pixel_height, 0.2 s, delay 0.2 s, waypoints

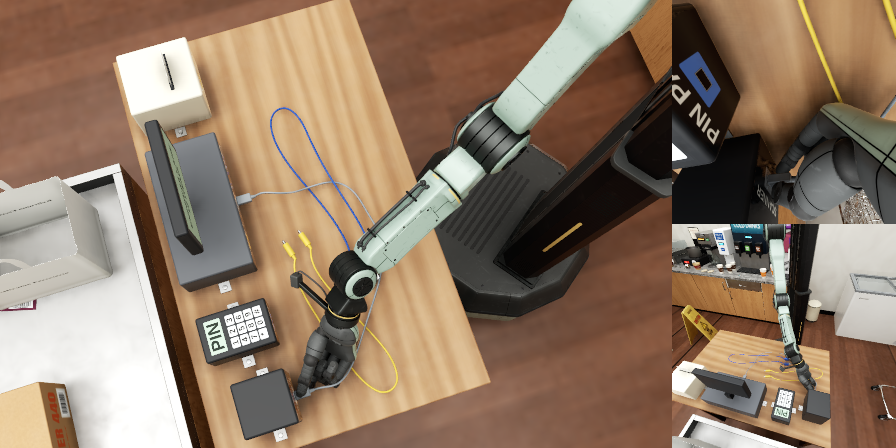R -57 1375 35, -49 12 -86, 30 95 -4, 0, tips 16 44 147, 21 71 150, 8 53 83, -13 49 74. Base. Camera 1423, 0 97 25, 100 0 0

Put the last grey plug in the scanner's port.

R304387047500500501516t504488501i499508500m500499506r500499507 B500500501
